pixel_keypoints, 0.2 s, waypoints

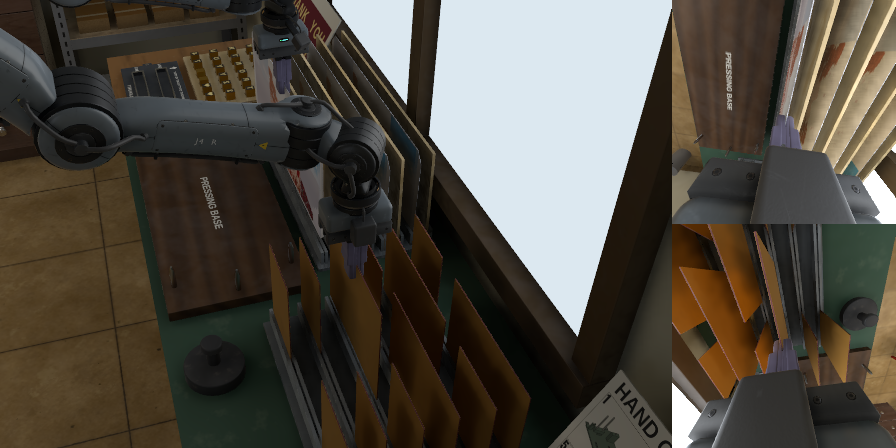R 27 63 1180, 0 77 64, -95 19 -23, 1. L -103 -269 1540, 0 77 64, 95 -20 24, 0. Base. Camera 1021, 0 -77 -64

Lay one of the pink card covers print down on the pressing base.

R519392451523494454512498454 L402202466424284469414288471 B500501500
